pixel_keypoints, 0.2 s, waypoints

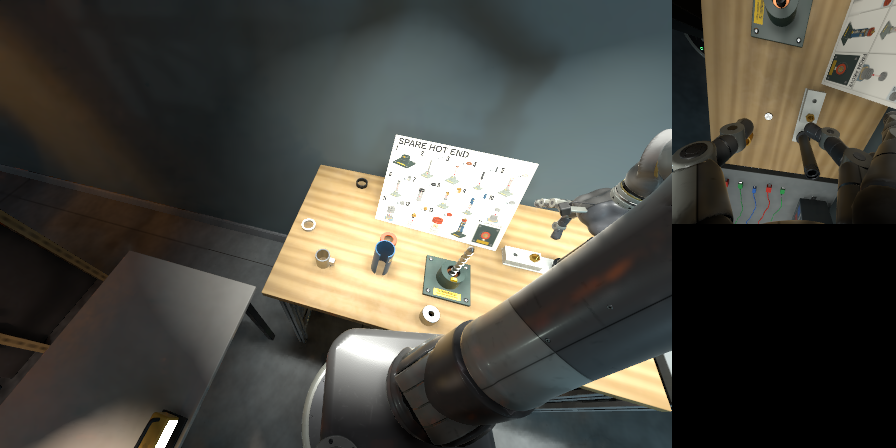R 559 55 662, 0 58 81, 14 -81 57, 69, tips 0 -54 176, 30 125 157, 0 38 178, -30 125 157. Base. Head 4 55. Camera 1606, 0 -58 -82

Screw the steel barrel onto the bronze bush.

R784482511749546515738509502t500511500i500500500m500497500r500501499 B500500500 E501500
